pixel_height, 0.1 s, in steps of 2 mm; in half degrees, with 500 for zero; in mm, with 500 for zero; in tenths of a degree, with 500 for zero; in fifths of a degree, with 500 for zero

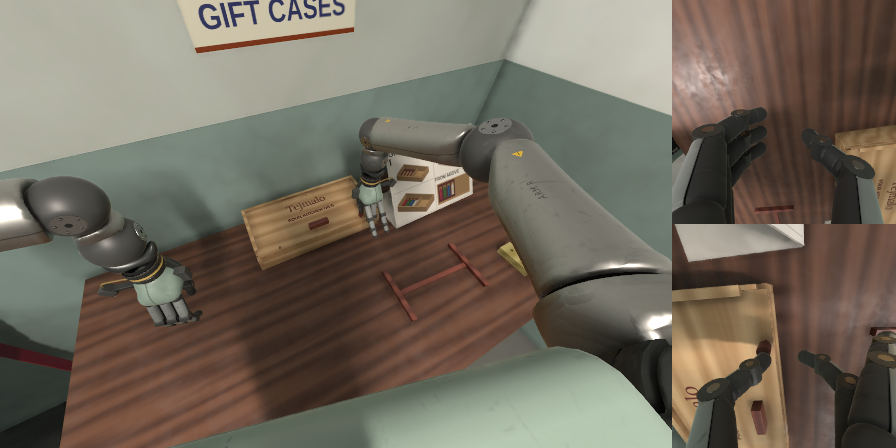R 101 623 569, -2 100 1, 45 2 -89, 30, tips 0 -24 144, 23 99 132, 0 24 147, -23 101 131. L -331 529 213, 1 100 0, -21 0 98, 39, tips 0 30 145, 23 -28 147, 0 -27 147, -23 -28 146. Base. Head -12 50. Camera 1541, 0 77 64, 100 0 0

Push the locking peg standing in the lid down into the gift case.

R364215453499500500502t500499501i500504497m500500499r500503497 L187301505500500500501t500500500i500500500m500499500r500500500 B500500500
